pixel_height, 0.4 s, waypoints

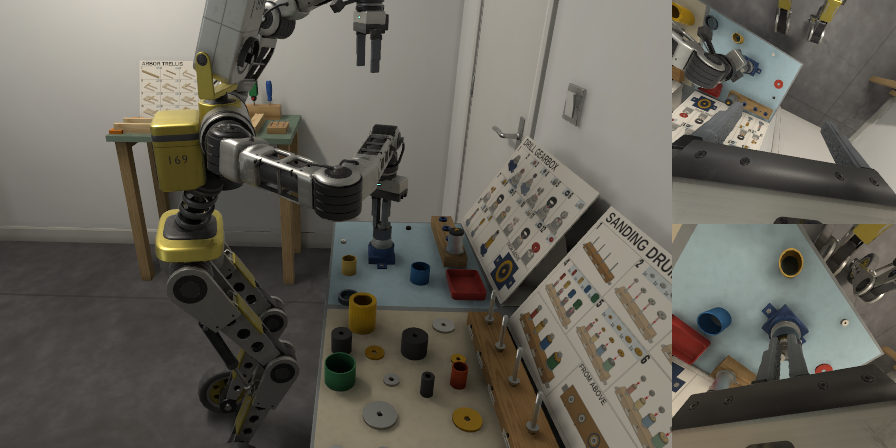R 111 508 1078, 0 100 0, -85 0 53, 12. L 78 161 1252, 0 100 0, -23 0 97, 110. Base. Camera 613, 0 43 90, 100 0 0

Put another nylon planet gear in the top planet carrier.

R379221106500500500510 B500500500
